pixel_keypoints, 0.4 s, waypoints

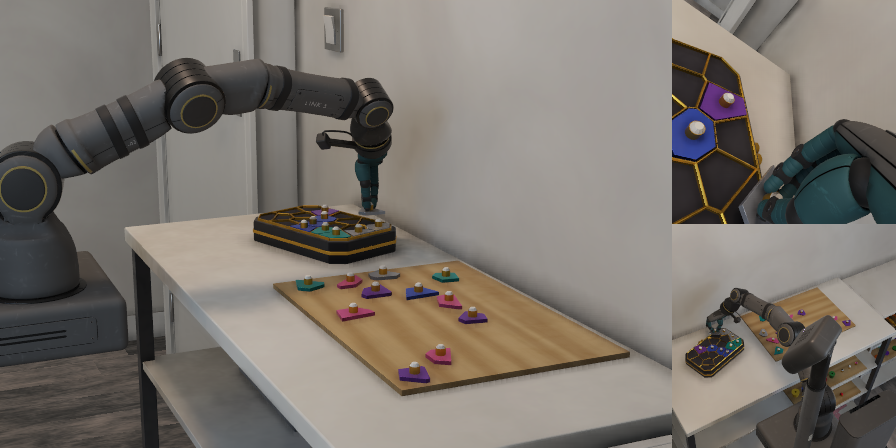R 55 -37 1940, 1 97 25, 12 -25 96, 6, tips 13 30 105, 18 47 105, 3 49 106. Base. Camera 513, -1 -97 -24

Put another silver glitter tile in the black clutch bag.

R529379502529484503530480501t500506498i500497499m500497498 B500500500
